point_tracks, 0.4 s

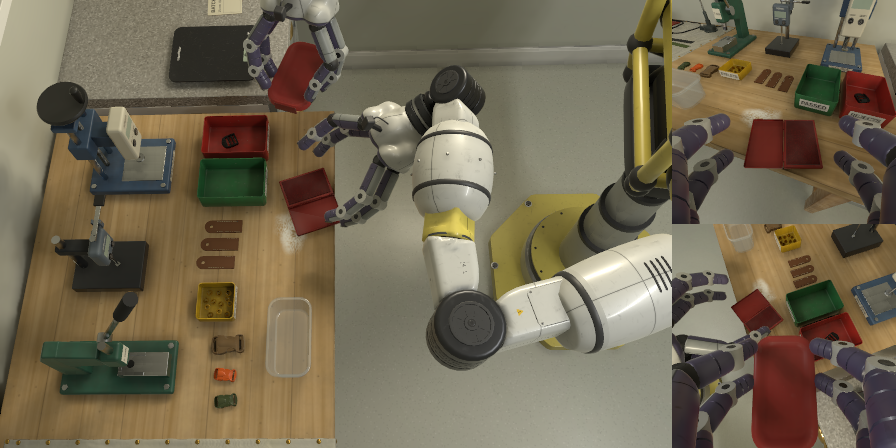R -91 -306 1379, -12 77 63, -94 -29 17, 74, tips 29 -50 235, 29 50 234, -29 58 235, -29 -58 235. L -18 -95 1422, -77 48 43, -32 -86 39, 159, tips 29 93 234, 29 -92 235, -29 -92 234, -29 92 234. Camera 1340, -4 -40 -92
0: (296.8, 24.5, 1.303)
1: (312.9, 84.4, 1.371)
2: (271.3, 73.3, 1.386)
3: (0.029, -0.050, 0.235)
4: (0.029, 0.050, 0.234)
5: (-0.029, 0.058, 0.235)
6: (-0.029, -0.058, 0.235)
10: (369.9, 150.7, 1.370)
11: (314.0, 146.3, 1.457)
12: (339.9, 214.8, 1.386)
13: (0.029, 0.093, 0.234)
14: (0.029, -0.092, 0.235)
15: (-0.029, -0.092, 0.234)
16: (-0.029, 0.092, 0.234)

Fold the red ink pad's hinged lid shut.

0: (296.6, 24.0, 1.302)
1: (312.8, 84.0, 1.370)
2: (271.0, 72.8, 1.385)
3: (0.029, -0.050, 0.234)
5: (-0.029, 0.002, 0.218)
6: (-0.029, -0.003, 0.218)
10: (355.5, 163.1, 1.395)
11: (302.6, 160.9, 1.478)
12: (324.9, 222.5, 1.415)
13: (0.029, 0.084, 0.236)
14: (0.029, -0.078, 0.236)
15: (-0.029, -0.078, 0.236)
16: (-0.029, 0.078, 0.236)
